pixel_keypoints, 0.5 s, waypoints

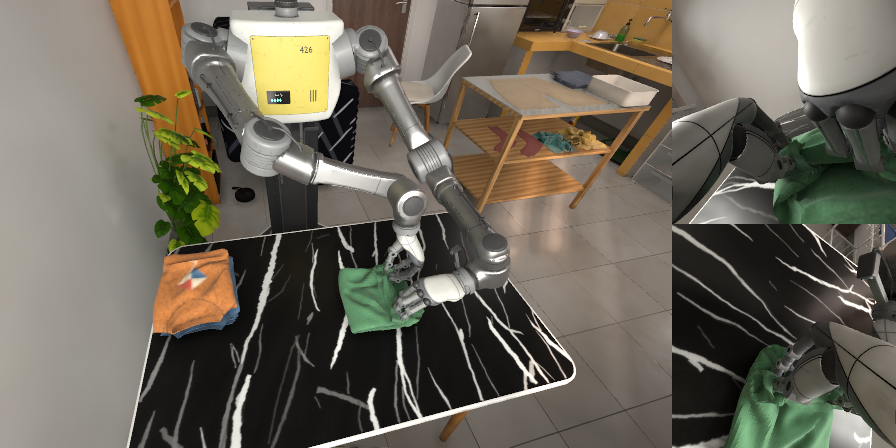R 149 126 869, -53 66 53, 83 53 17, 0, tips 17 43 133, 26 58 136, 6 58 134, -12 57 131. L 162 205 783, -60 63 49, 71 15 69, 3, tips 17 -39 134, 26 -57 136, 9 -60 136, -11 -59 132. Base. Camera 1461, 4 -74 -67

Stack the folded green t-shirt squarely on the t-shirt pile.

R582526500546560497560573503t498486500i499514499m500513501r500514501 L600583500569621510558622490t499510500i499486499m498487500r500487500 B500500500
